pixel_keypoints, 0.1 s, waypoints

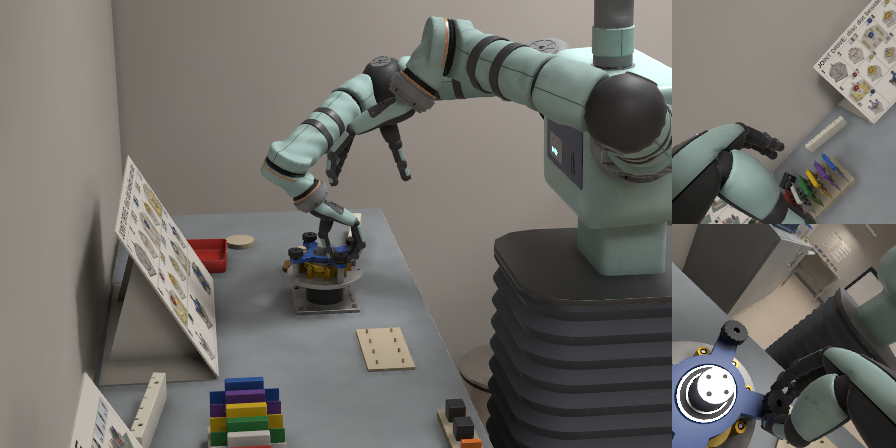R 8 57 2040, -1 94 34, 100 -1 4, 19, tips 12 24 104, 20 56 105, 3 55 104. L 46 -67 1531, -1 94 34, 99 -3 11, 81, tips 13 10 103, 18 -89 104, 3 -90 105. Base. Camera 859, 0 -94 -34

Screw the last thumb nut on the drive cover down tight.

R504451500498543502510546497t504517494i497487496m500495499 L534297500569424500496427500 B500500500
